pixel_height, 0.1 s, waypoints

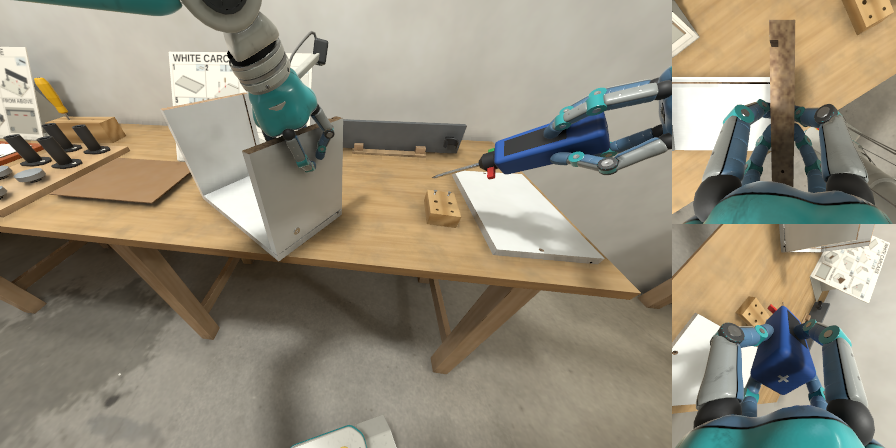R 292 114 289, -59 60 53, 21 -52 83, 34, tips 0 -24 122, 23 0 122, 0 24 122, -25 0 122. L -42 161 344, 28 90 33, 95 -30 2, 18, tips 0 15 122, 17 0 123, 0 -17 122, -16 0 122. Base. Head -15 42. Camera 327, 0 67 74, 100 0 0

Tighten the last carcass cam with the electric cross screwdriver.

R541159194493512521486t500537472i453502454m498452449r549502449 L309163152498500500486t500464466i453500444m500545448r544500448 B501500500 E501500
